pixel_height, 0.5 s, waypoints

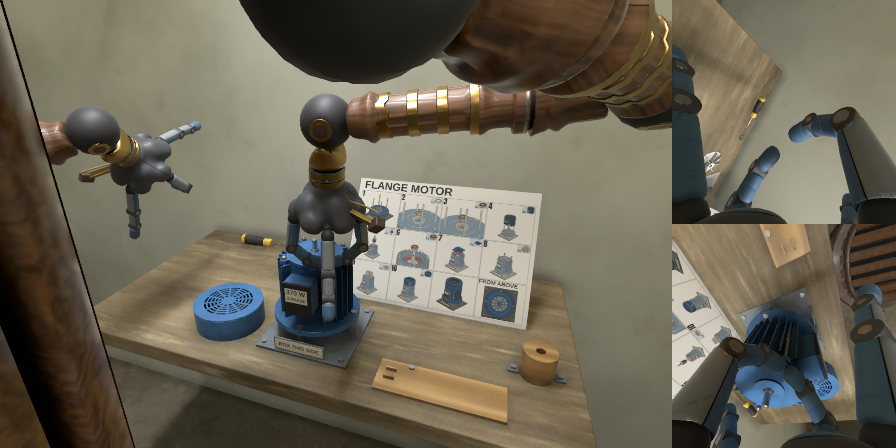R -25 377 688, -3 98 19, -100 -2 -3, 4, tips 0 -11 162, 125 0 174, 0 12 162, -127 0 172. L -403 279 938, 5 57 82, -89 -34 29, 24, tips 0 22 163, 144 0 160, 0 -22 163, -146 0 157. Base. Camera 569, -1 39 92, 100 2 0

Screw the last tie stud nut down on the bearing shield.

R327265191485622515496t500503497i504500498m500492494r497500498 L168180289500500500501t500500500i503500497m500500500r500500500 B500500500
